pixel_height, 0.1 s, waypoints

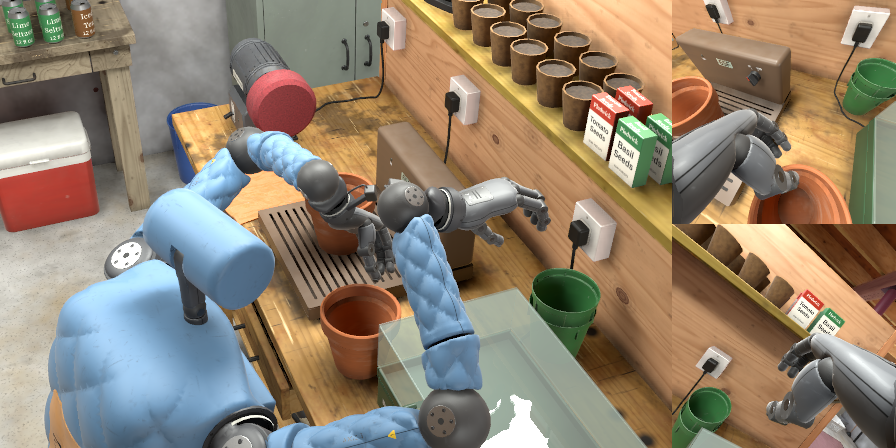R 273 850 1103, 54 82 21, 77 -58 26, 46, tips 17 15 123, 26 78 125, 6 79 125, -15 79 121. L 79 1065 1252, 27 84 -48, -42 -34 -84, 31, tips 17 -24 123, 26 -71 124, 6 -71 124, -15 -71 121. Camera 1237, 0 61 79, 100 0 0

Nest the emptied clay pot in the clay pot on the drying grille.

R512224387500500500499t500500500i500499500m500499500r500500500 L379271166501501500499t500500500i500501501m500500500r500500500
